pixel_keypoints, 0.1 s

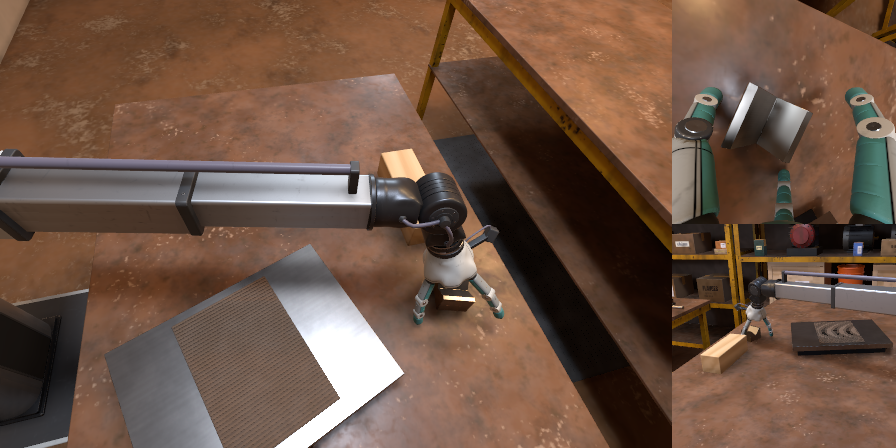R 228 139 693, 31 69 65, -10 71 -70, 142, tips 0 -82 147, 71 41 147, -71 41 147. Camera 677, 4 -57 -82

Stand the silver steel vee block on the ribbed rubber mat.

R610554493611562494622671493t500500500i500500500m500500500
